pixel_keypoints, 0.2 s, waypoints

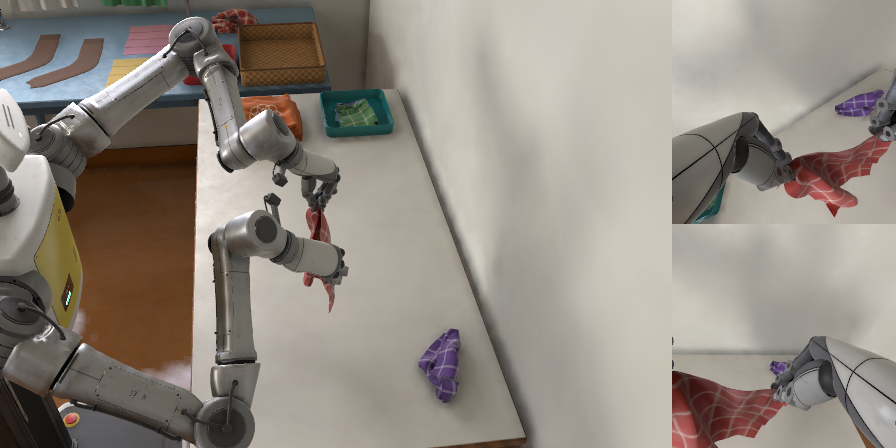R -13 89 1406, 13 34 93, 97 16 -19, 0, tips 18 47 135, 27 55 136, 6 56 136, -11 51 131. L -37 -42 1482, -5 68 73, -95 19 -24, 0, tips 17 -42 135, 24 -52 135, 6 -50 135, -11 -51 131. Base. Camera 1288, 2 -74 -68

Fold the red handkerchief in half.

R483528501484560499493562500t503525489i494484493m500491496r500501500 L480408507474471507483469506t503473489i497513494m500506497r500500500 B500500500
